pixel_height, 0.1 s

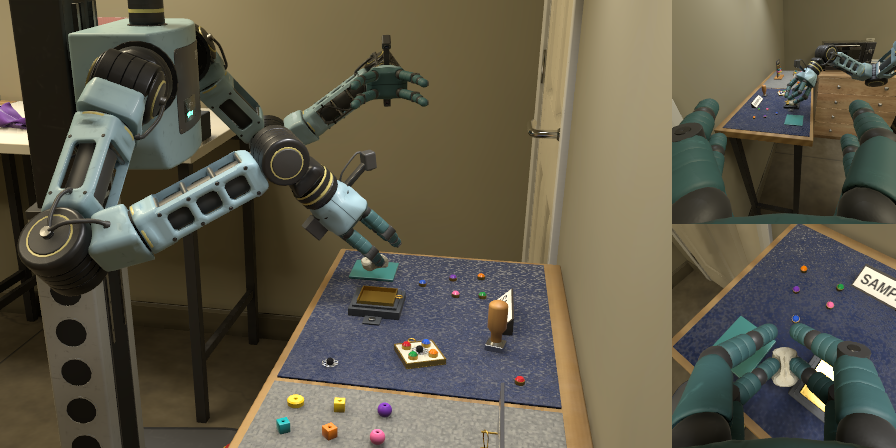R 66 398 1031, 64 71 31, 42 1 -91, 10, tips 19 -13 131, 19 13 131, -19 12 131, -19 -12 130. L 101 240 1431, -2 7 -100, -100 4 2, 112, tips 19 66 131, 19 -66 131, -19 -66 131, -19 66 131. Camera 467, 0 33 94, 100 0 0

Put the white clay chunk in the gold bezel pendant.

R380251068499525500501i500501500m500498499r500502500 L388093227500500500500
